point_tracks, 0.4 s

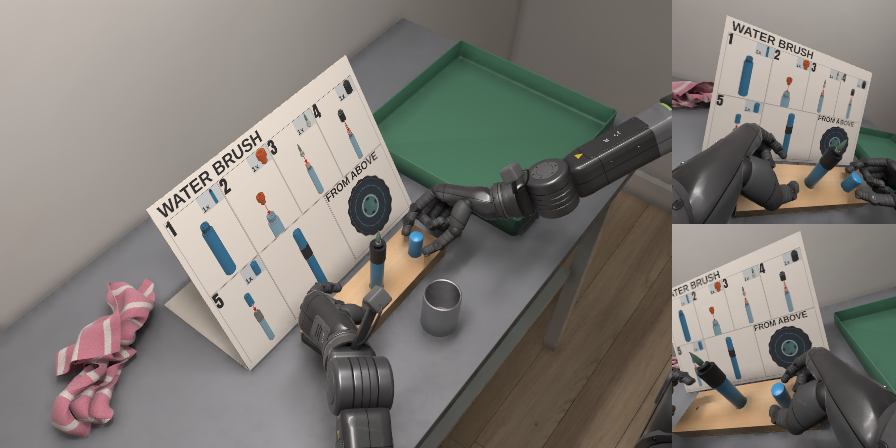R 133 23 1213, -65 75 14, -58 -61 54, 21, tips 15 21 124, 15 72 125, 6 43 74, -9 40 66, -21 39 59. L 21 105 1097, 41 -18 89, 87 37 -33, 22, tips 15 -21 124, 15 -73 125, 6 -44 74, -10 -40 66, -22 -39 60. Camera 1008, -2 -64 -76
0: (467.7, 181.5, 1.196)
1: (425.8, 245.5, 1.202)
2: (409.4, 229.5, 1.224)
3: (0.015, 0.021, 0.124)
4: (0.015, 0.072, 0.125)
5: (0.006, 0.043, 0.074)
6: (-0.009, 0.040, 0.066)
7: (-0.021, 0.039, 0.059)
10: (313.6, 319.1, 0.990)
11: (362.1, 300.9, 1.091)
12: (337.0, 289.4, 1.104)
13: (0.015, -0.021, 0.124)
14: (0.015, -0.073, 0.125)
15: (0.006, -0.044, 0.074)
16: (-0.010, -0.040, 0.066)
17: (-0.022, -0.039, 0.060)

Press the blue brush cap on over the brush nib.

0: (467.3, 182.3, 1.198)
1: (424.7, 245.5, 1.205)
2: (409.7, 230.9, 1.225)
3: (0.015, 0.025, 0.124)
4: (0.015, 0.069, 0.125)
5: (0.006, 0.044, 0.074)
14: (0.016, -0.073, 0.125)
17: (-0.021, -0.039, 0.060)
